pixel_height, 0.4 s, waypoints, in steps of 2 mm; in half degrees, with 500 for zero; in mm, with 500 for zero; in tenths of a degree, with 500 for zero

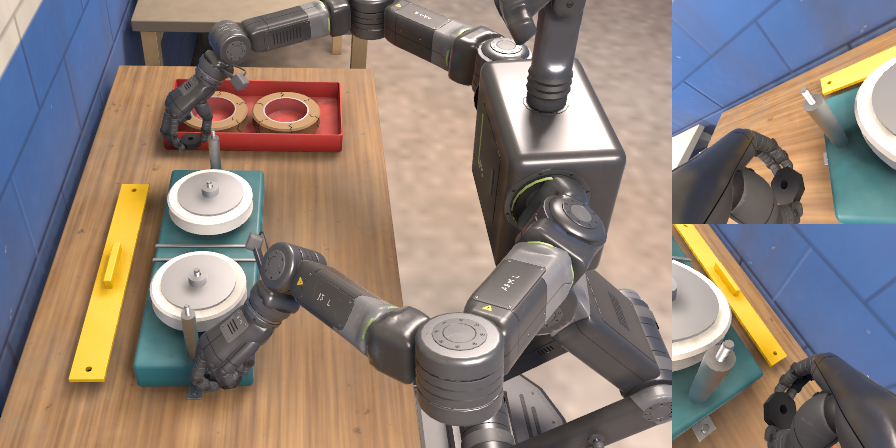R -269 954 1279, 0 100 0, -90 0 -44, 35, tips 15 20 124, 24 70 125, 7 70 125, -10 41 58, -21 40 53. L -131 954 693, 0 100 0, 89 0 45, 35, tips 15 -21 124, 24 -70 125, 6 -71 125, -10 -41 58, -21 -40 53. Base. Camera 1851, 2 68 73, 100 -4 0

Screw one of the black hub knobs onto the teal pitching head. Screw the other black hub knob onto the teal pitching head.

R190116493500487500485t501519495i499491498m499490497r500500499l500501499 L214313495500487500485t502474493i498514497m500511497r499499499l500499498 B500500500
